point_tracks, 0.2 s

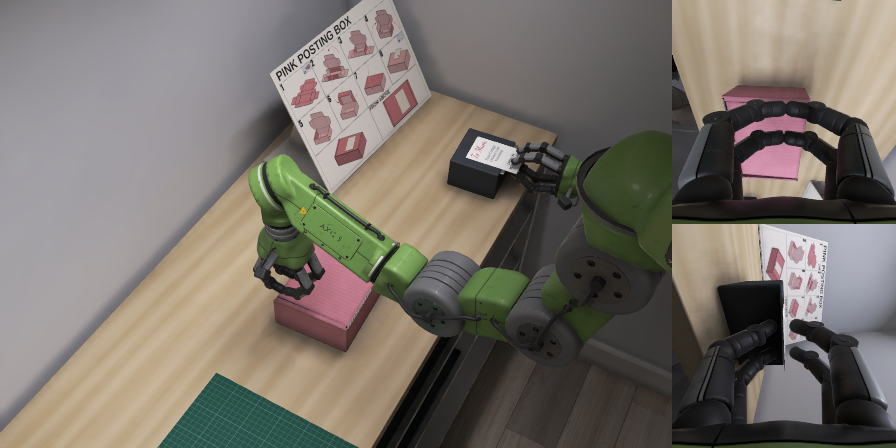R 393 -133 1758, -89 -33 31, 0 -68 -74, 13, tips 18 -15 146, 18 14 146, -18 14 146, -18 -16 146. L -80 111 1451, 4 68 73, -89 -30 33, 0, tips 18 8 130, 18 -5 130, -18 -6 130, -18 7 129. Base. Camera 1287, 0 -67 -74
0: (573.1, 178.7, 1.721)
1: (516.9, 166.7, 1.770)
2: (519.4, 155.5, 1.746)
3: (0.018, -0.015, 0.146)
4: (0.018, 0.014, 0.146)
5: (-0.018, 0.014, 0.146)
6: (-0.018, -0.016, 0.146)
10: (284.2, 240.4, 1.363)
11: (284.9, 283.9, 1.454)
12: (294.8, 287.6, 1.447)
13: (0.018, 0.008, 0.130)
14: (0.018, -0.005, 0.130)
15: (-0.018, -0.006, 0.130)
16: (-0.018, 0.007, 0.129)
base: (0.000, 0.000, 0.000)

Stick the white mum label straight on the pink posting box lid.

0: (573.3, 178.6, 1.721)
1: (517.3, 165.5, 1.767)
2: (519.2, 156.7, 1.748)
3: (0.018, -0.011, 0.147)
4: (0.018, 0.010, 0.147)
5: (-0.018, 0.010, 0.147)
6: (-0.018, -0.012, 0.147)
10: (284.1, 240.4, 1.363)
11: (284.8, 283.9, 1.454)
12: (294.8, 287.7, 1.447)
13: (0.018, 0.007, 0.130)
14: (0.018, -0.003, 0.129)
15: (-0.018, -0.005, 0.129)
16: (-0.018, 0.005, 0.129)
